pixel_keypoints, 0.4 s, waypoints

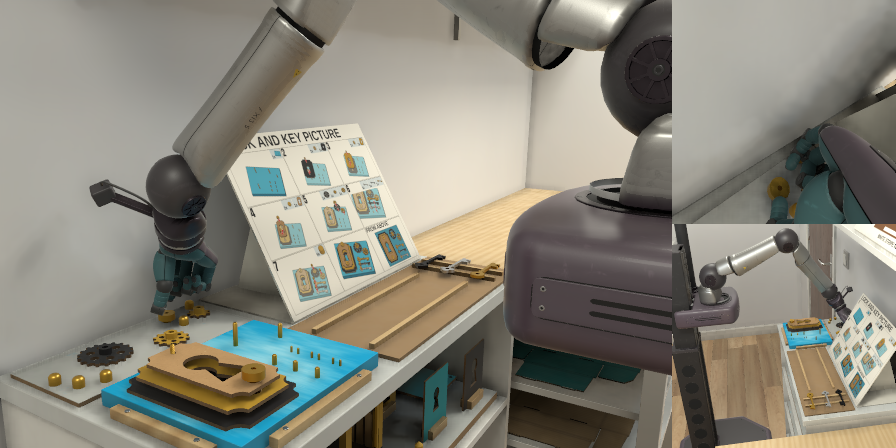R -247 123 929, -23 95 22, 5 -21 98, 18, tips 17 24 106, 17 70 108, 6 43 74, -10 40 66, -21 39 60. Base. Camera 346, 0 -98 -22

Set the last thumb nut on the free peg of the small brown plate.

R347525505327648503335632507t500500500i500500500m500500500r500500500l500500500 B500500500
